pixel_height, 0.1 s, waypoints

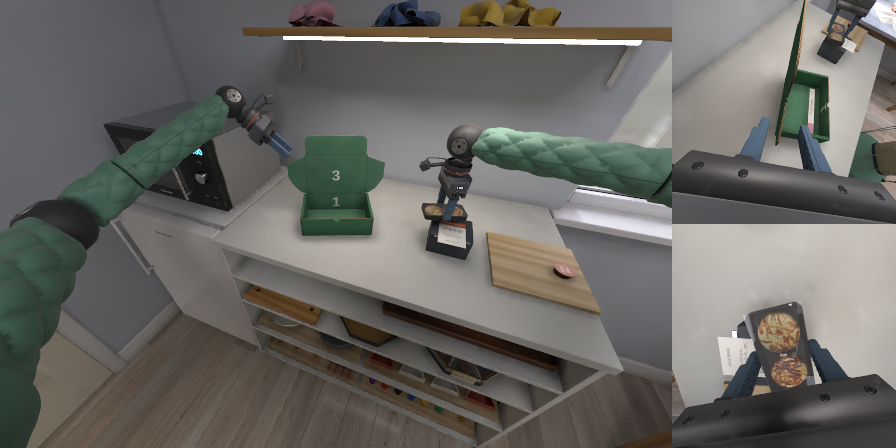R 332 441 628, 0 100 0, 7 0 100, 66. L -163 322 794, 71 71 0, 0 0 -100, 40. Base. Head 0 38. Camera 562, 0 62 78, 100 0 0

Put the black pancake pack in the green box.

R416205119500507501498 L286150239500500500500 B500500500 E500501
